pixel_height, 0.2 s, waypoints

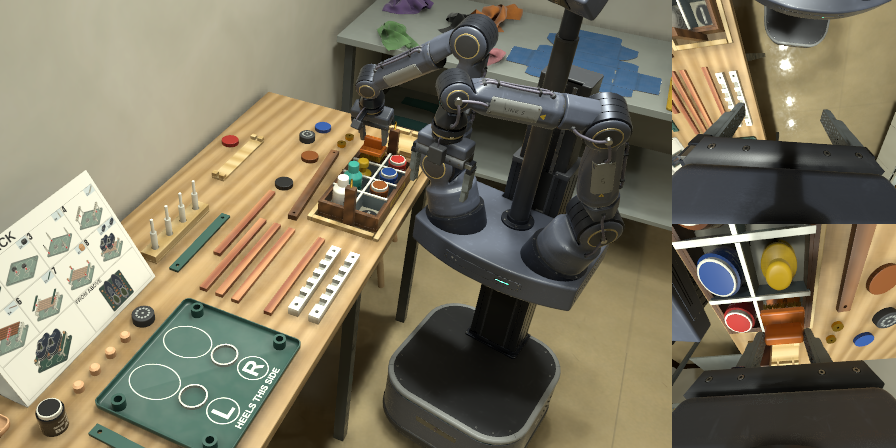R 160 1055 1701, 13 95 29, -91 0 41, 55. L 261 854 1202, 0 100 0, 81 0 -59, 110. Base. Camera 1175, 3 63 78, 100 -5 0

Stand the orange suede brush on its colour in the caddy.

R372144097500500500490 L437184321 B500500500
